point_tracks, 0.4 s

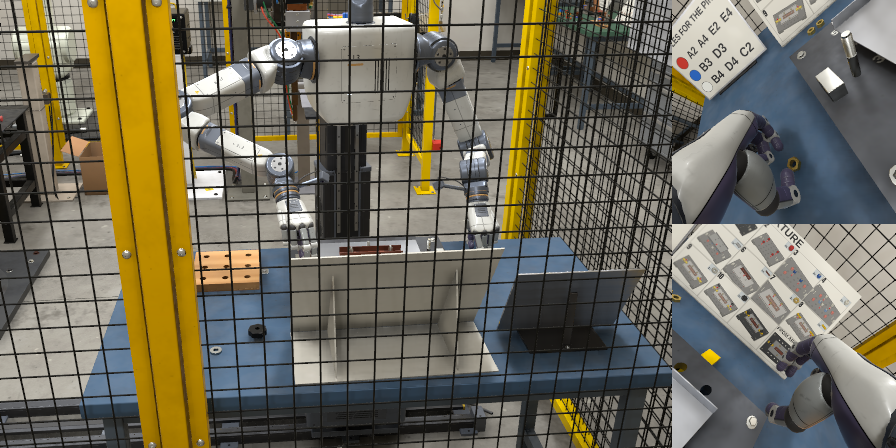R -72 76 1726, 9 98 18, 30 15 -94, 43, tips 15 18 124, 24 75 125, 6 76 126, -10 40 66, -21 39 60. L 369 80 1957, 0 91 42, -13 -42 90, 14, tips 17 -27 106, 17 -67 108, 6 -43 74, -10 -41 66, -22 -40 59. Base. Camera 910, 0 -91 -42
0: (299.6, 205.1, 1.704)
1: (301.0, 252.8, 1.756)
2: (308.1, 257.9, 1.697)
3: (0.015, 0.018, 0.124)
4: (0.024, 0.075, 0.125)
5: (0.006, 0.076, 0.126)
6: (-0.010, 0.040, 0.066)
7: (-0.021, 0.039, 0.060)
10: (477.0, 211.7, 1.907)
11: (471.5, 250.0, 1.973)
12: (475.2, 255.7, 1.942)
13: (0.017, -0.027, 0.106)
14: (0.017, -0.067, 0.108)
15: (0.006, -0.043, 0.074)
16: (-0.010, -0.041, 0.066)
17: (-0.022, -0.040, 0.059)
base: (0.000, 0.000, 0.000)

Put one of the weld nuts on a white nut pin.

0: (299.5, 205.1, 1.704)
1: (300.9, 252.8, 1.756)
2: (308.0, 257.8, 1.697)
3: (0.015, 0.017, 0.124)
6: (-0.010, 0.040, 0.065)
10: (475.8, 221.3, 1.918)
11: (470.4, 259.0, 1.984)
12: (474.1, 264.8, 1.953)
15: (0.006, -0.044, 0.074)
17: (-0.021, -0.040, 0.058)
